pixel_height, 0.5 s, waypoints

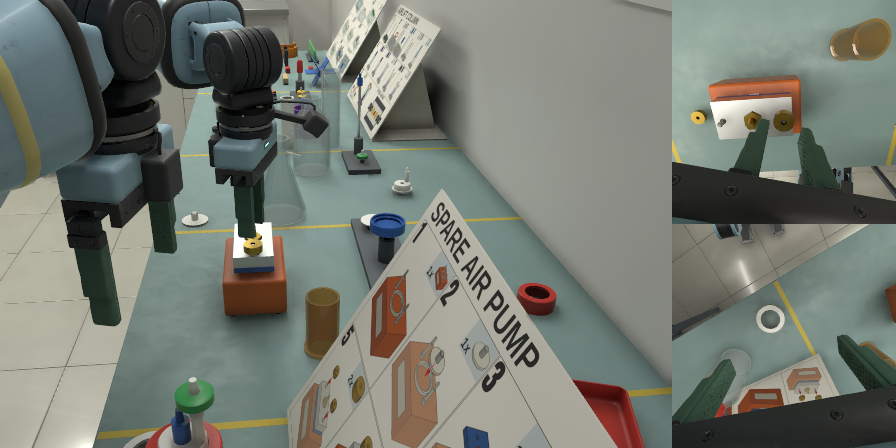R -172 287 469, 0 100 0, 15 0 99, 110. L -105 359 717, 0 100 0, -17 0 -99, 32. Base. Camera 494, 1 45 89, 100 -2 0

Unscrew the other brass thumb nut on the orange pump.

R137271208 L251240106499500500500 B500500500
